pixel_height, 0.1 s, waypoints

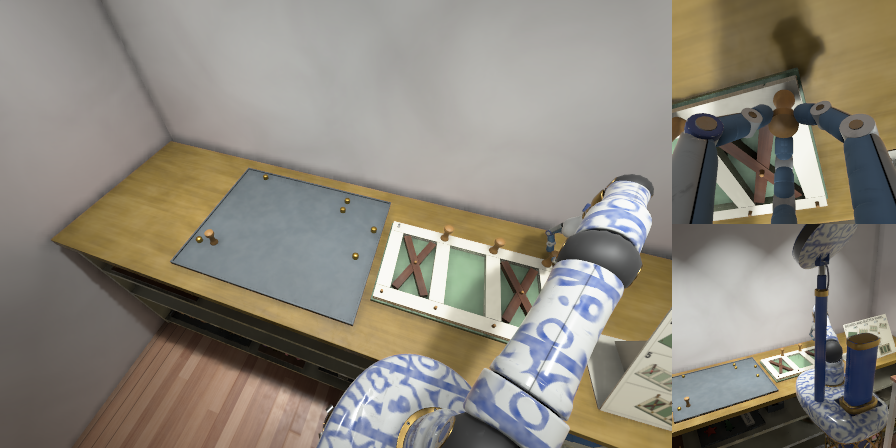R 637 685 445, -1 100 0, 42 1 -91, 22, tips 0 -20 146, 17 9 146, -16 10 146. Base. Camera 773, 0 78 63, 100 0 0

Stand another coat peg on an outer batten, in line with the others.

R557253088500504500501t500499500i501501500m499500500 B500500500
